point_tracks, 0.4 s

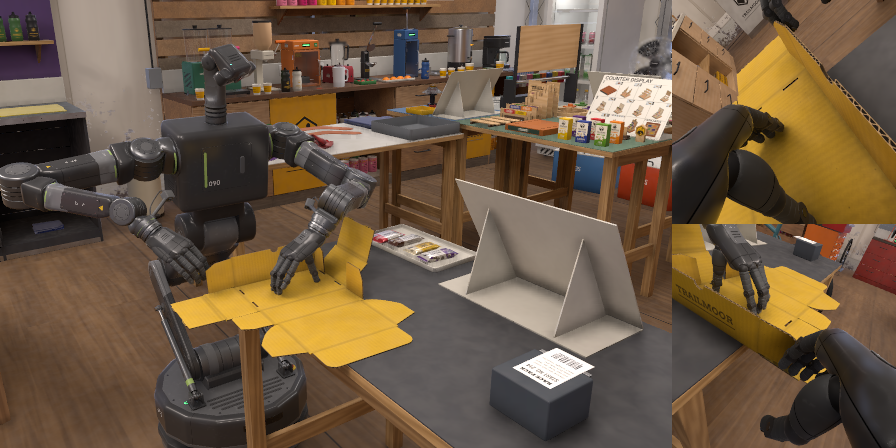R -344 117 1532, 41 79 46, 71 5 -71, 56, tips 15 11 125, 21 82 125, 4 82 125, -12 83 122, -28 84 109. L -98 144 1523, 0 96 29, 86 -15 49, 96, tips 15 11 123, 21 -104 125, 4 -104 125, -12 -105 122, -28 -102 104. Base. Camera 643, -2 -95 -32
0: (170.3, 232.7, 1.476)
1: (188.0, 268.9, 1.558)
2: (204.7, 272.0, 1.505)
3: (0.015, 0.011, 0.125)
4: (0.021, 0.082, 0.125)
5: (0.004, 0.082, 0.125)
6: (-0.012, 0.083, 0.122)
7: (-0.028, 0.084, 0.109)
10: (294.3, 235.3, 1.488)
11: (315.7, 277.1, 1.551)
12: (273.7, 286.2, 1.494)
13: (0.015, 0.011, 0.123)
14: (0.021, -0.104, 0.125)
15: (0.004, -0.104, 0.125)
16: (-0.012, -0.105, 0.122)
17: (-0.028, -0.102, 0.104)
base: (0.000, 0.000, 0.000)

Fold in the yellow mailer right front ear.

0: (179.3, 243.6, 1.451)
1: (197.0, 280.0, 1.533)
2: (213.6, 283.8, 1.478)
4: (0.021, 0.081, 0.125)
7: (-0.028, 0.085, 0.109)
10: (293.7, 242.9, 1.492)
11: (315.9, 282.9, 1.559)
12: (274.4, 293.7, 1.503)
13: (0.017, 0.005, 0.125)
15: (0.003, -0.108, 0.126)
17: (-0.028, -0.104, 0.102)
